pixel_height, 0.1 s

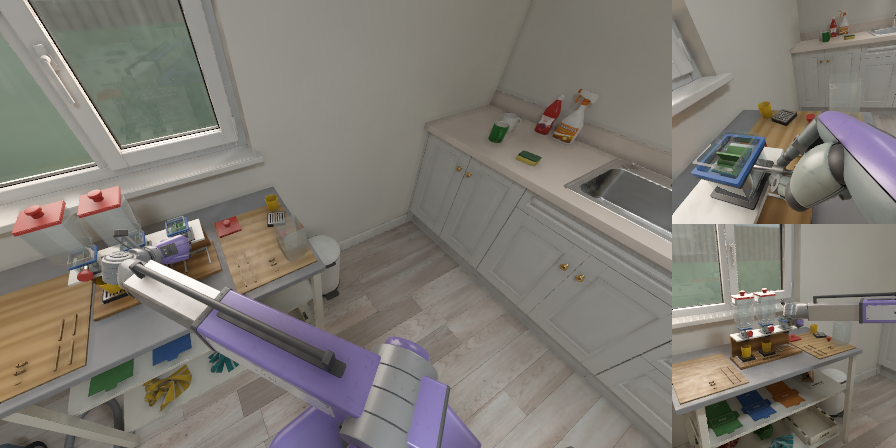R -514 675 587, -36 67 65, 88 0 48, 0, tips 15 39 122, 16 62 122, 7 32 70, -8 29 64, -17 31 56. Base. Camera 874, 0 71 71, 100 0 0

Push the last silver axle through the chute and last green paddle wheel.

R179240199500500500501t502515494i502486496m500500500r500500499l501500501 B500500500
